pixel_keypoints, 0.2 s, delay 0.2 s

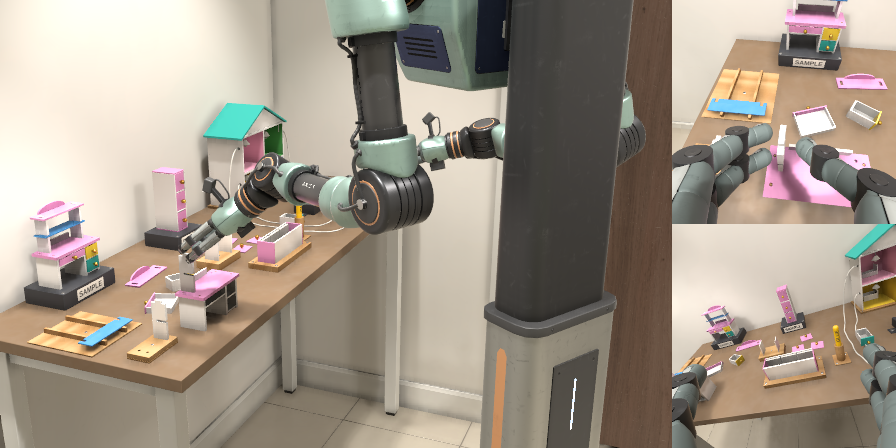R 109 -144 1834, -94 18 30, 31 -2 95, 126, tips 0 -75 146, 12 74 147, -12 74 147. L -268 48 1533, -71 55 43, 33 -28 90, 19, tips 0 19 145, 12 -18 146, -12 -17 146. Base. Camera 682, -1 -95 -31

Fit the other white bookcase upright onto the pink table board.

R598387500 L403473496366522498355532494t500500500i500499500m500500500 B500500500
